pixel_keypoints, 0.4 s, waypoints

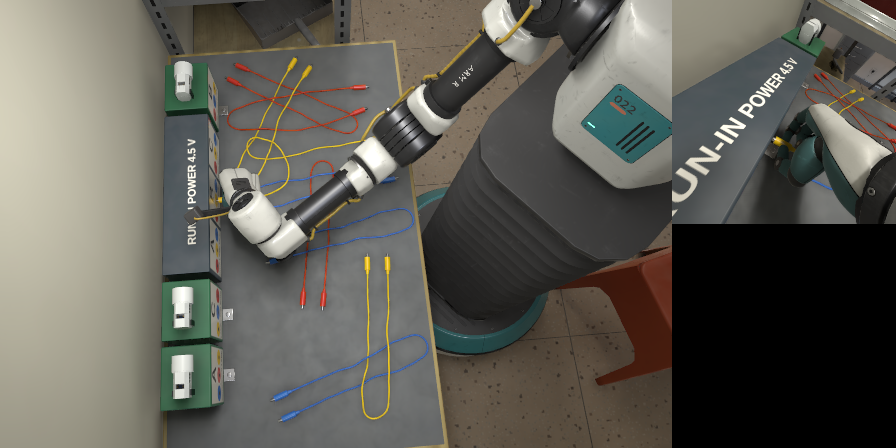R -231 -50 1121, -29 32 90, -18 -94 27, 0, tips 18 37 106, 18 57 108, 6 45 62, -10 43 56, -22 42 51. Base. Camera 1094, 0 -29 -96

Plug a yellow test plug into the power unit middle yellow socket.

R394433498389474497388457499t504524484i506477480m500500500r500500500l500501499 B500500500
